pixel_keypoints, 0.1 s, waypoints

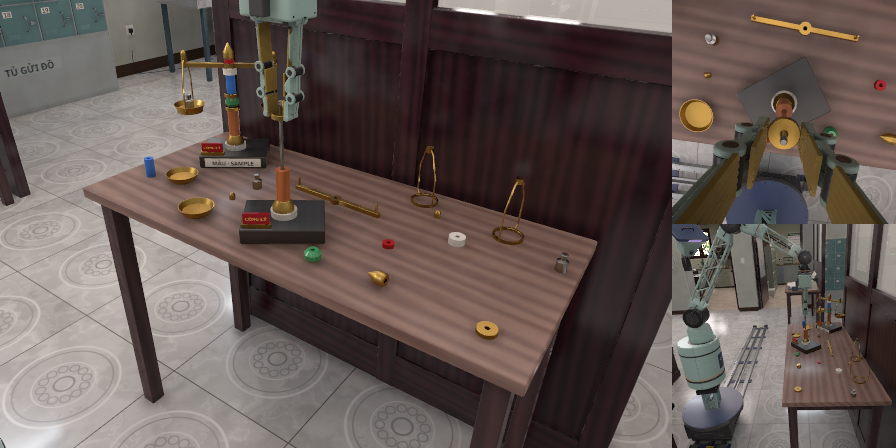R -109 -234 1045, -3 87 49, 83 29 -47, 36. Base. Camera 1365, 2 -86 -50

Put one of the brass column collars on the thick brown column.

R442259520435346518454354520 B500500500
